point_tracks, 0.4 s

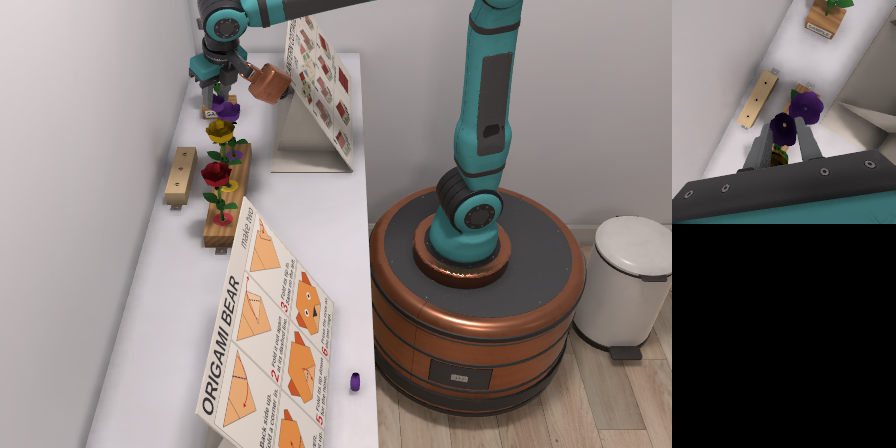R -254 -265 1530, -19 58 79, 73 -45 50, 31. Base. Camera 1048, 0 -74 -67
0: (218.2, 54.0, 1.435)
1: (204.9, 101.9, 1.517)
2: (224.7, 93.0, 1.543)
base: (0.000, 0.000, 0.000)

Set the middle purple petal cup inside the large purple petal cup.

0: (228.1, 54.0, 1.440)
1: (215.0, 101.9, 1.523)
2: (234.4, 93.3, 1.548)
